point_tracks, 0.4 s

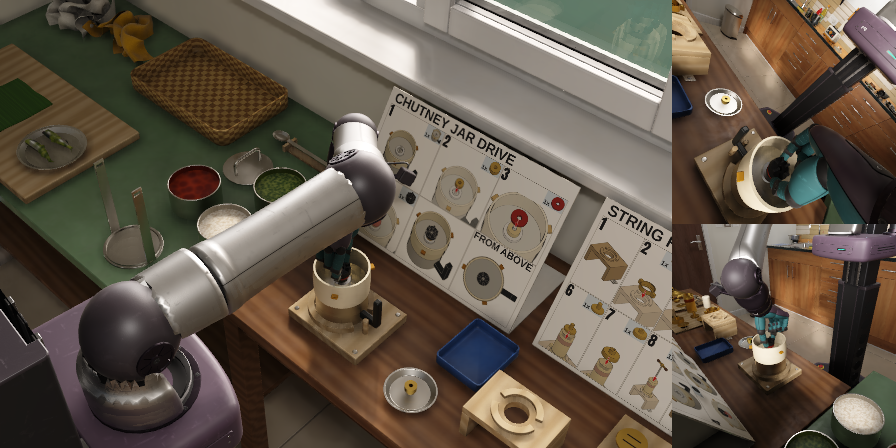R 8 76 1600, 0 70 71, -33 67 -66, 14, tips 16 27 124, 16 67 125, 7 44 65, -10 40 58, -21 40 53. Base. Camera 1313, 0 -71 -71
0: (339.9, 218.0, 1.514)
1: (342.6, 259.4, 1.611)
2: (336.3, 272.8, 1.589)
3: (0.016, 0.027, 0.124)
4: (0.016, 0.067, 0.125)
5: (0.007, 0.044, 0.065)
6: (-0.010, 0.040, 0.058)
7: (-0.021, 0.040, 0.053)
base: (0.000, 0.000, 0.000)

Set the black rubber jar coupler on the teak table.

0: (340.1, 217.7, 1.514)
1: (336.4, 262.7, 1.605)
2: (343.8, 269.1, 1.594)
3: (0.016, 0.045, 0.119)
4: (0.018, 0.048, 0.119)
5: (0.007, 0.045, 0.062)
6: (-0.011, 0.042, 0.057)
7: (-0.021, 0.040, 0.052)
